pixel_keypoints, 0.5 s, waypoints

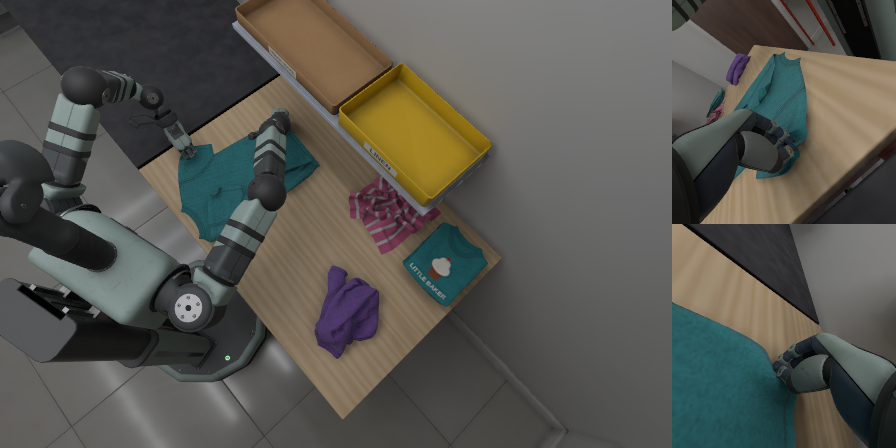R -191 -323 1297, -3 28 96, -6 -96 28, 0, tips 13 46 98, 19 45 103, 3 45 103, -10 46 102. L -488 -228 1246, -3 35 94, -65 -72 25, 0, tips 13 -39 101, 17 -49 104, 3 -45 103, -10 -46 102. Base. Camera 1963, 6 -32 -95

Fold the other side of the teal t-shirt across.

R439327503443361503443353503t503511493i498487494m501496498r500497500 L336364503348392502352398502t503480491i500516494m501504499r500503500 B500500500
